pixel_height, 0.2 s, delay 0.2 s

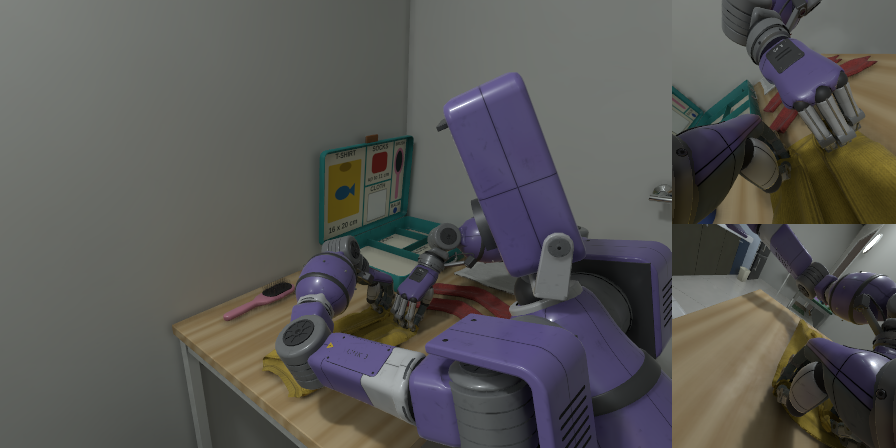R 174 566 886, -8 99 -7, -74 -10 -66, 0, tips 17 47 118, 21 60 123, 4 61 123, -12 64 121. L 98 564 951, 4 100 4, -74 5 -67, 0, tips 17 -46 118, 21 -60 123, 4 -61 122, -13 -65 122. Base. Camera 581, -1 33 94, 100 2 0

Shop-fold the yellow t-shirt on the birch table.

R412324016t501509498i499488497m501494500r500494500 L378310016500500500500t501488495i499513496m500507499r500507500 B500500500
